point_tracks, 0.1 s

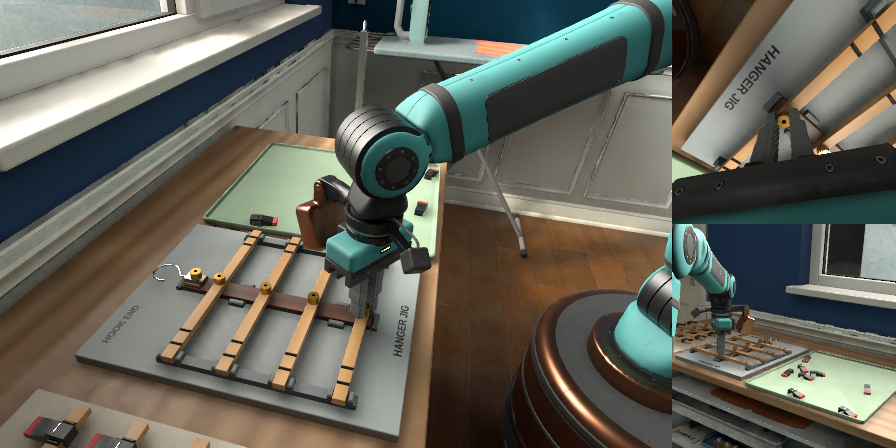R 38 109 601, -5 84 54, -74 34 -59, 14. Base. Camera 467, 4 -84 -55
0: (370.9, 229.9, 0.536)
1: (371.4, 297.7, 0.611)
2: (354.2, 308.7, 0.591)
base: (0.000, 0.000, 0.000)

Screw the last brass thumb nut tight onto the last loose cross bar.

0: (370.7, 230.5, 0.536)
1: (377.5, 298.0, 0.612)
2: (347.4, 309.2, 0.591)
